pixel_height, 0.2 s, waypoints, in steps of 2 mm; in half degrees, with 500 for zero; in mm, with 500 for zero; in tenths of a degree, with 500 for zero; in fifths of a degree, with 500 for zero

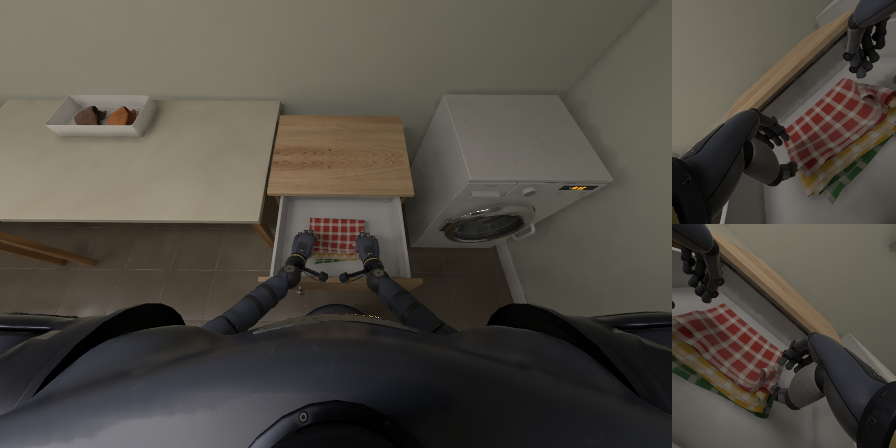R 93 832 305, -4 94 34, -11 -35 93, 33, tips 15 23 124, 21 71 125, 4 71 125, -13 72 122, -27 73 109. L -93 833 315, 8 94 34, -21 35 -91, 33, tips 15 -23 124, 21 -71 125, 4 -71 125, -13 -72 121, -27 -73 109. Base. Head 0 64. Camera 1606, 0 90 44, 100 0 0

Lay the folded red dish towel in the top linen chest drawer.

R359245392500500500501t500500500i500499500m500500500r500500500l500499500 L311243391500500500501t500500500i500500500m500500500r500501500l500501500 B500500500
